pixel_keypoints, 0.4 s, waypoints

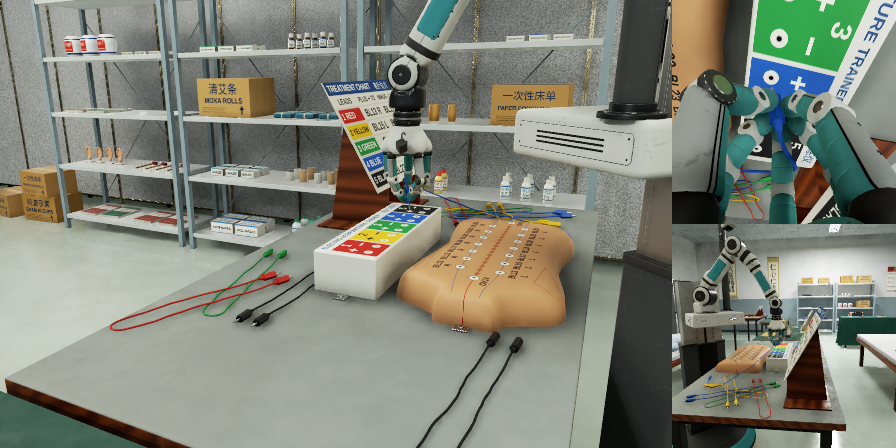R 151 -65 1182, 2 96 27, -39 -24 89, 6, tips 0 -22 142, 8 -5 146, 5 4 145, -4 2 144, -10 -5 146. Base. Camera 395, -1 -96 -27

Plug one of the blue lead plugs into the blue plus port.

R566364499573449495557445503t500517490i465513467m478473468r521474469l535514467
